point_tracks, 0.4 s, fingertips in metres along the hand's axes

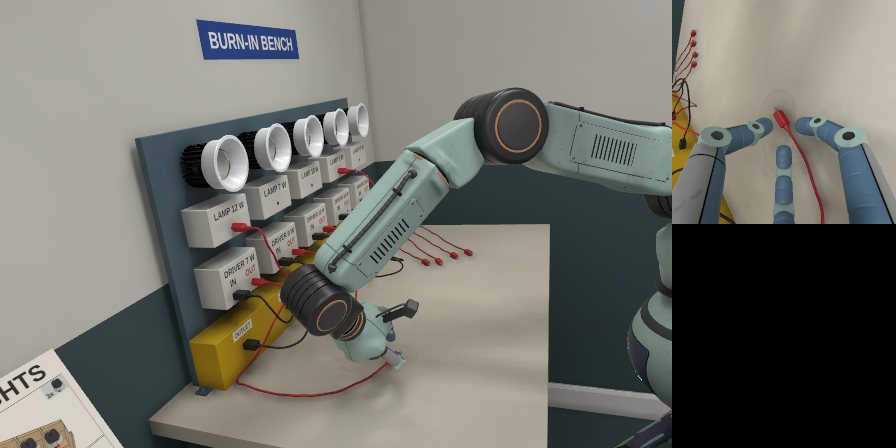R 87 216 847, 46 46 76, -27 89 -37, 29, tips 0 -22 147, 20 11 147, -20 11 147. Base. Camera 1298, -13 -95 -27
0: (356.1, 327.3, 0.755)
1: (388.6, 334.1, 0.856)
2: (382.0, 361.8, 0.838)
3 thumb: (0.000, -0.022, 0.147)
4 index: (0.020, 0.011, 0.147)
5 middle: (-0.020, 0.011, 0.147)
base: (0.000, 0.000, 0.000)

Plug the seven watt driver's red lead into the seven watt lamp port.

0: (351.4, 321.6, 0.807)
1: (393.9, 331.0, 0.893)
2: (384.0, 356.5, 0.880)
